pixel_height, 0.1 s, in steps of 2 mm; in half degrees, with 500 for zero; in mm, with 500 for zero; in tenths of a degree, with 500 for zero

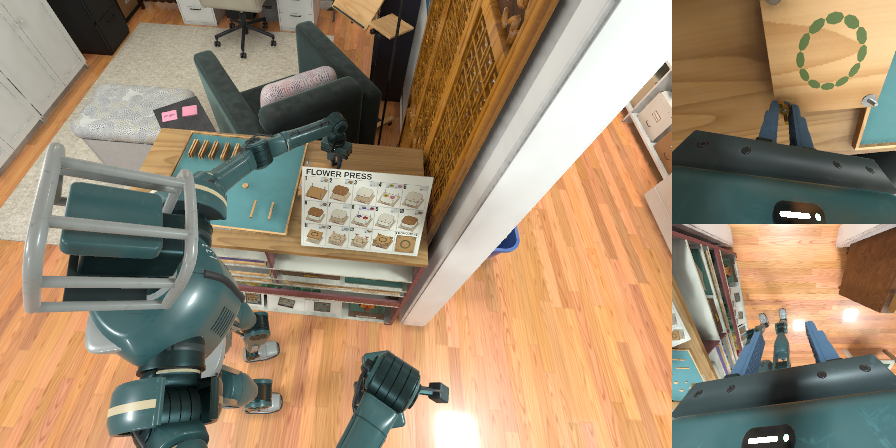R 84 709 57, 0 100 0, 13 0 -99, 58. L 15 1019 903, 1 100 0, -88 1 47, 15. Base. Camera 1952, 1 85 52, 100 -1 0

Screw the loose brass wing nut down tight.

R375393621 L335163466500554500499 B500500500
